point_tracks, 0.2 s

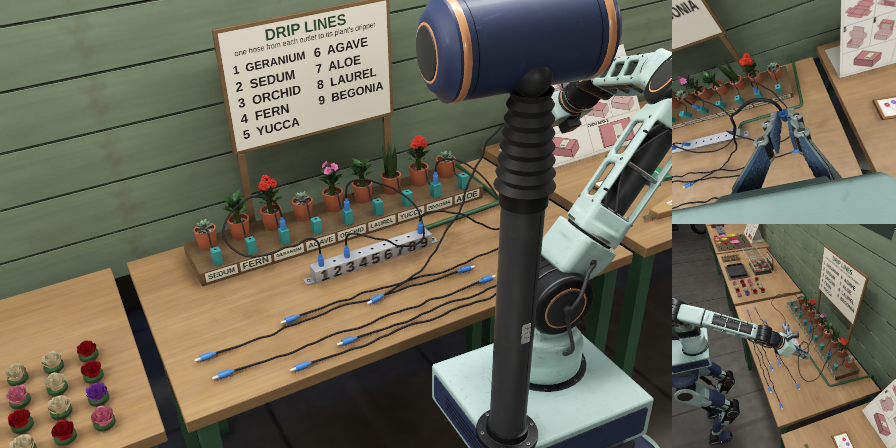R 448 -208 1640, -25 28 93, 90 -27 33, 12. Base. Camera 984, -8 -85 -52
0: (554.8, 112.3, 1.529)
1: (521.3, 135.7, 1.635)
2: (532.6, 132.5, 1.645)
base: (0.000, 0.000, 0.000)

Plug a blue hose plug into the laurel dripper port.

0: (539.7, 111.0, 1.532)
1: (509.4, 133.9, 1.640)
2: (516.4, 131.9, 1.646)
